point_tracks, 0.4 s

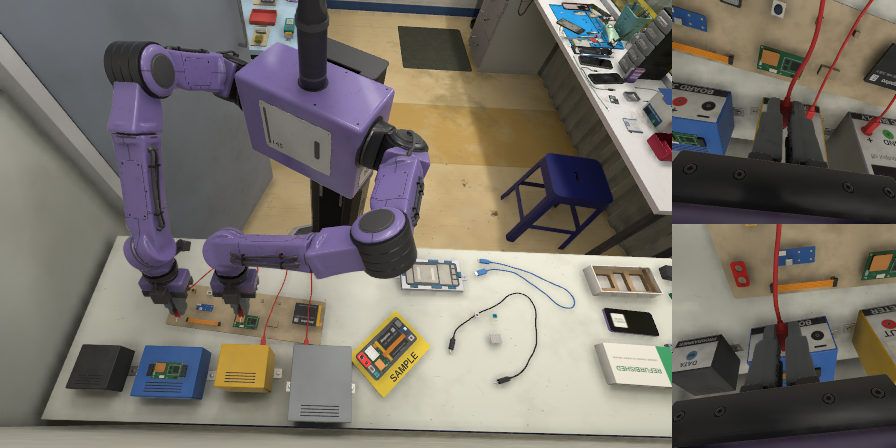R -387 205 808, -5 75 66, 100 4 2, 11. L -233 206 811, -4 74 67, 100 4 2, 11. Base. Camera 931, 4 -51 -86
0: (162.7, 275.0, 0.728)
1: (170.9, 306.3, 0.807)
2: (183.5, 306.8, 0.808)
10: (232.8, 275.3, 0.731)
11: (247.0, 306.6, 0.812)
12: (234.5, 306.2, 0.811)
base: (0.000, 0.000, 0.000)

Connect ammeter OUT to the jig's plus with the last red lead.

0: (162.7, 275.6, 0.730)
1: (173.1, 306.9, 0.809)
2: (181.3, 307.2, 0.809)
10: (233.2, 278.4, 0.734)
11: (245.0, 309.3, 0.814)
12: (236.9, 309.1, 0.814)
